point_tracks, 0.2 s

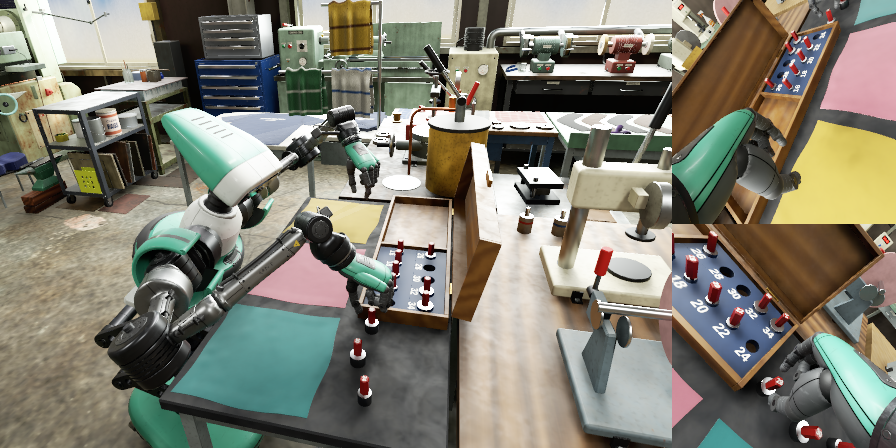R 71 165 840, 4 88 47, 100 -4 0, 20, tips 15 22 125, 15 71 126, 6 43 74, -10 40 66, -21 39 60. L 70 -92 1211, 3 88 47, -59 -36 72, 25, tips 15 -19 125, 15 -75 125, 7 -44 74, -10 -40 66, -21 -39 59. Base. Camera 606, -3 -88 -47
0: (370.9, 254.9, 0.783)
1: (360.6, 306.3, 0.840)
2: (380.7, 305.4, 0.840)
3: (0.015, 0.022, 0.125)
4: (0.015, 0.071, 0.126)
5: (0.006, 0.043, 0.074)
6: (-0.010, 0.040, 0.066)
7: (-0.021, 0.039, 0.060)
10: (359.3, 150.4, 1.155)
11: (354.4, 188.4, 1.227)
12: (364.3, 193.2, 1.195)
13: (0.015, -0.019, 0.125)
14: (0.015, -0.075, 0.125)
15: (0.007, -0.044, 0.074)
16: (-0.010, -0.040, 0.066)
17: (-0.021, -0.039, 0.059)
base: (0.000, 0.000, 0.000)

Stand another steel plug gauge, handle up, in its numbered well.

0: (371.3, 260.6, 0.789)
1: (361.0, 311.2, 0.846)
2: (380.9, 310.3, 0.846)
5: (0.006, 0.043, 0.073)
6: (-0.010, 0.041, 0.065)
7: (-0.021, 0.039, 0.059)
10: (359.4, 150.5, 1.155)
11: (354.4, 188.5, 1.228)
12: (364.4, 193.4, 1.195)
14: (0.015, -0.074, 0.125)
16: (-0.010, -0.040, 0.065)
